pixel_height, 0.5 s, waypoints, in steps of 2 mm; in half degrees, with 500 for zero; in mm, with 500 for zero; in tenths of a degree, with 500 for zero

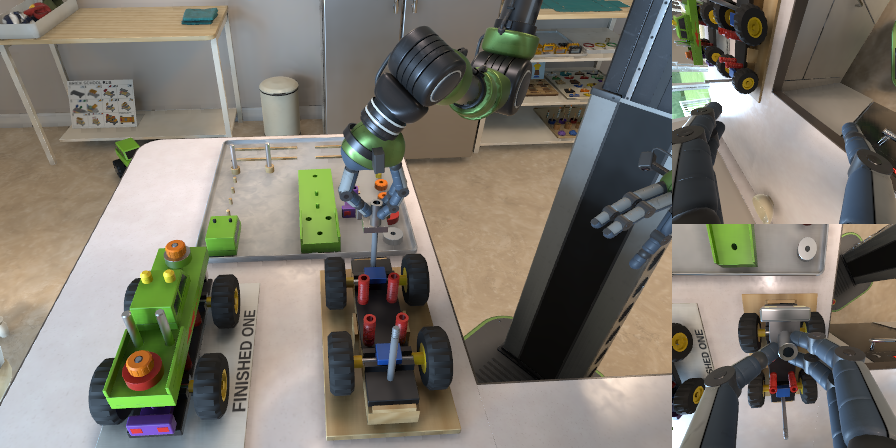R 58 450 602, 7 99 8, 99 -8 14, 7, tips 0 -12 144, 12 15 146, -12 10 145. L 426 467 533, -66 72 -23, 68 69 23, 126, tips 0 75 145, 12 -74 147, -12 -74 147. Base. Camera 1567, 0 63 78, 100 0 0

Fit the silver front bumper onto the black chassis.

R372242522500500500493t500515494i500483493m500490496 L623243550 B500500500
